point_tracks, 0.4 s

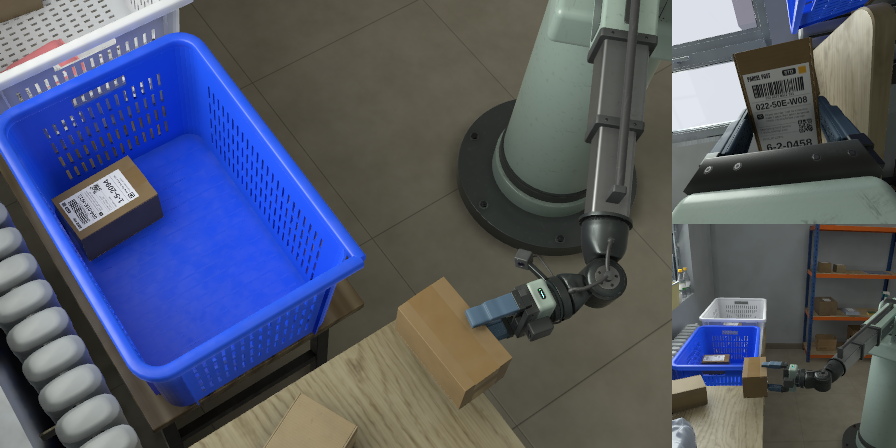R 206 159 1454, -94 31 -17, 0 47 88, 86. Camera 2202, 3 -49 -87
0: (542.2, 302.7, 1.474)
1: (475.4, 314.7, 1.407)
2: (466.5, 340.8, 1.501)

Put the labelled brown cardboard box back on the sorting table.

0: (551.8, 323.4, 1.513)
1: (487.6, 333.6, 1.446)
2: (476.9, 358.0, 1.536)
